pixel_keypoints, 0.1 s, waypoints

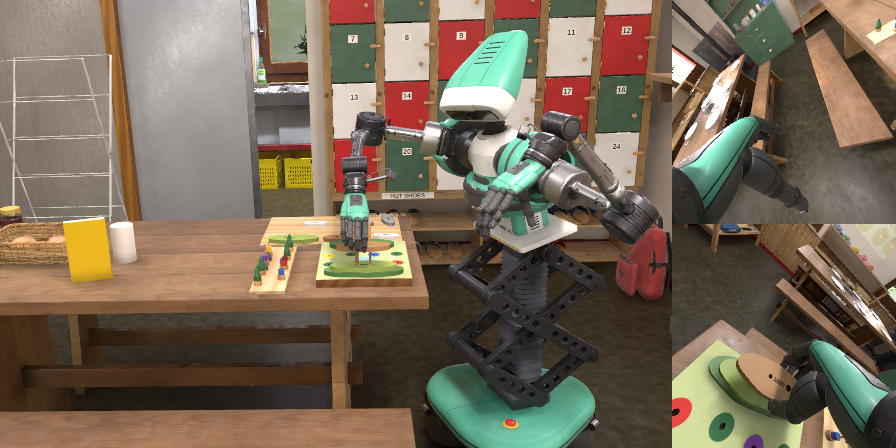R 70 54 1847, 3 96 29, -3 29 -96, 45, tips 15 16 124, 21 76 125, 4 74 125, -13 73 122, -27 71 109. L 346 1 1380, 4 96 29, 95 -12 27, 96, tips 15 12 123, 21 -106 124, 4 -106 125, -13 -107 122, -28 -104 102. Base. Camera 693, -3 -96 -29

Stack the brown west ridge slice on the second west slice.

R524470501524529497525538505t500526495i499485497m500494498r501497499l500500500 L671413500693495500643505500 B500500501
